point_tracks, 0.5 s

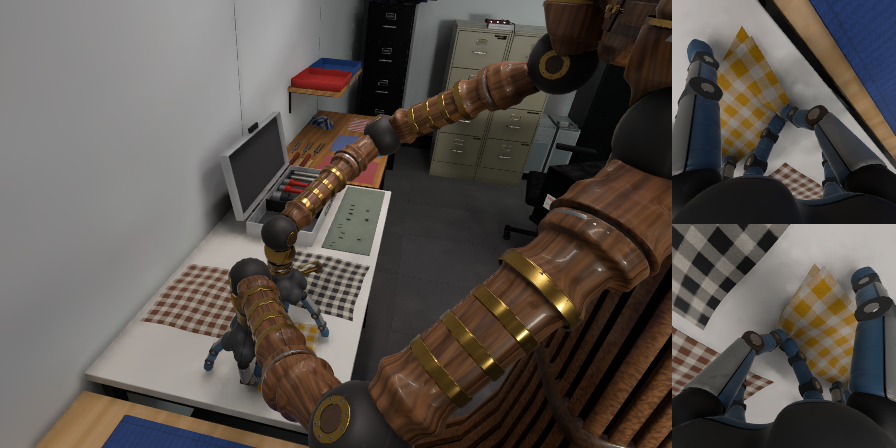R -144 260 1070, -6 85 52, -21 50 -84, 0, tips 0 -9 180, 118 0 176, 0 9 180, -116 0 177. L -182 345 927, -6 85 52, -21 50 -84, 0, tips 0 9 179, 123 0 175, 0 -10 179, -116 0 177. Base. Camera 1640, 6 -85 -53
0: (279.5, 287.1, 1.007)
1: (281.4, 319.5, 1.078)
2: (278.9, 324.9, 1.062)
3: (0.000, -0.009, 0.180)
4: (0.118, 0.000, 0.176)
5: (0.000, 0.009, 0.180)
6: (-0.116, 0.000, 0.177)
10: (252.9, 337.5, 0.865)
11: (253.5, 378.3, 0.919)
12: (256.8, 371.1, 0.936)
13: (0.000, 0.009, 0.179)
14: (0.123, 0.000, 0.175)
15: (0.000, -0.010, 0.179)
16: (-0.116, 0.000, 0.177)
base: (0.000, 0.000, 0.000)

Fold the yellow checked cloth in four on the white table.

0: (280.4, 285.8, 1.013)
1: (284.2, 313.7, 1.098)
2: (277.6, 328.0, 1.053)
3: (0.000, -0.028, 0.179)
4: (0.145, 0.000, 0.159)
5: (0.000, 0.027, 0.179)
6: (-0.144, 0.000, 0.160)
10: (251.8, 340.5, 0.860)
11: (249.6, 387.4, 0.901)
12: (258.4, 368.3, 0.945)
13: (0.000, 0.028, 0.179)
14: (0.142, 0.000, 0.161)
15: (0.000, -0.027, 0.179)
16: (-0.145, 0.000, 0.158)
